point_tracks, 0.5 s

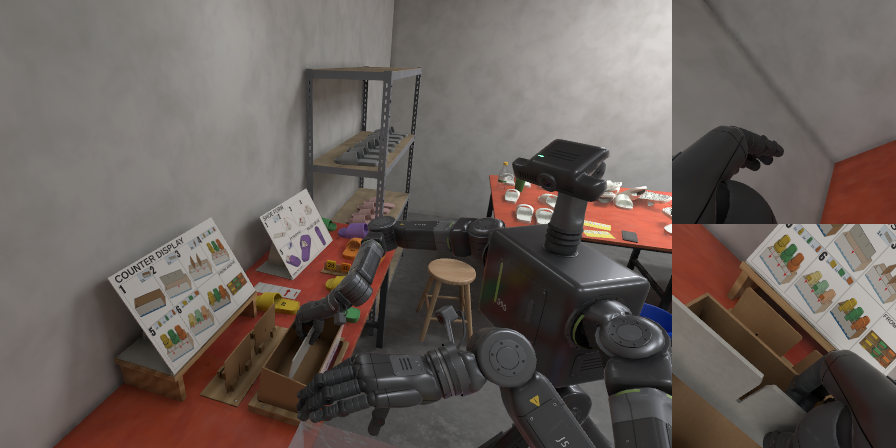R -83 326 1082, -15 89 43, -97 -22 10, 0, tips 15 33 126, 21 47 121, 5 48 120, -10 41 65, -22 39 60. L 7 257 519, -58 77 27, 81 51 30, 96, tips 15 12 123, 21 -106 124, 4 -106 125, -13 -107 122, -28 -104 102. Base. Camera 867, 2 -92 -40
0: (311.0, 304.4, 1.030)
1: (309.0, 338.9, 1.081)
2: (302.3, 337.1, 1.083)
3: (0.015, 0.033, 0.126)
4: (0.021, 0.047, 0.121)
5: (0.005, 0.048, 0.120)
6: (-0.010, 0.041, 0.065)
7: (-0.022, 0.039, 0.060)
10: (395.4, 352.2, 0.486)
11: (373.3, 426.5, 0.536)
12: (304.7, 395.8, 0.501)
13: (0.015, 0.012, 0.123)
14: (0.021, -0.106, 0.124)
15: (0.004, -0.106, 0.125)
16: (-0.013, -0.107, 0.122)
17: (-0.028, -0.104, 0.102)
base: (0.000, 0.000, 0.000)

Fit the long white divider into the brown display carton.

0: (307.1, 305.8, 1.036)
1: (307.5, 340.8, 1.085)
2: (300.7, 339.4, 1.088)
3: (0.014, 0.038, 0.125)
4: (0.020, 0.042, 0.118)
5: (0.005, 0.049, 0.120)
6: (-0.010, 0.041, 0.064)
7: (-0.021, 0.039, 0.060)
10: (395.5, 352.1, 0.486)
11: (373.5, 426.4, 0.536)
12: (304.8, 395.8, 0.501)
